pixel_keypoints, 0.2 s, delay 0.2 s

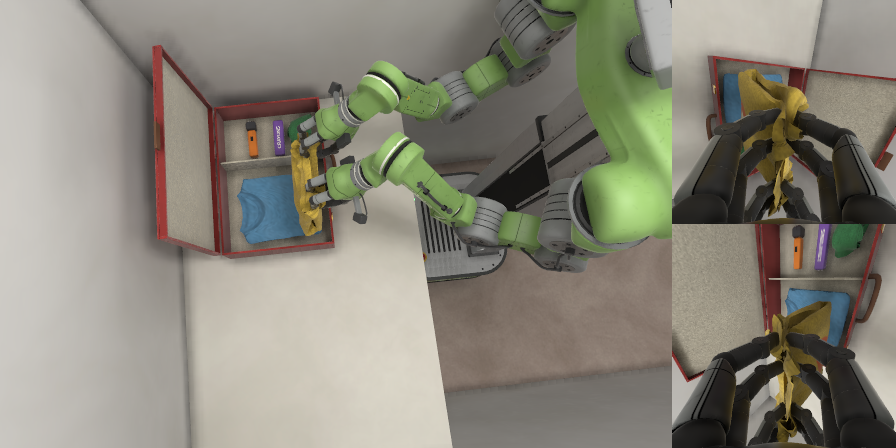R -63 -176 985, -59 30 75, 79 2 62, 3, tips 19 -10 145, 18 9 145, -18 9 145, -18 -7 144. L -42 -60 962, -61 22 76, -77 5 -63, 2, tips 18 10 145, 18 -9 145, -18 -9 145, -18 7 145. Base. Camera 1257, -1 -19 -98

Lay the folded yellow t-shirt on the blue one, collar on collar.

R504349499470385501475386497t500523487i500466478m500466478r500532478 L515436499478460501483460497t500477487i500534478m500534479r500466477 B508488500
